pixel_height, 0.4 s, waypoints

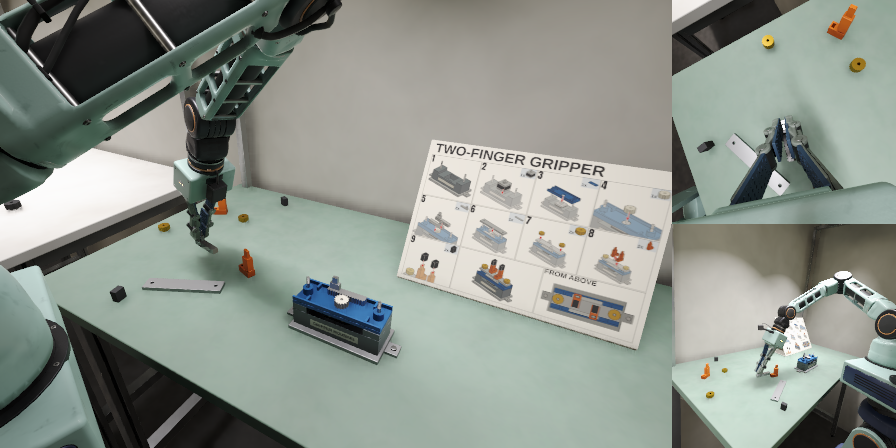R -293 382 682, -30 92 26, 65 0 76, 7. Base. Camera 460, 1 47 88, 100 -1 0

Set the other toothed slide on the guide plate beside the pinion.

R214225108499551500493
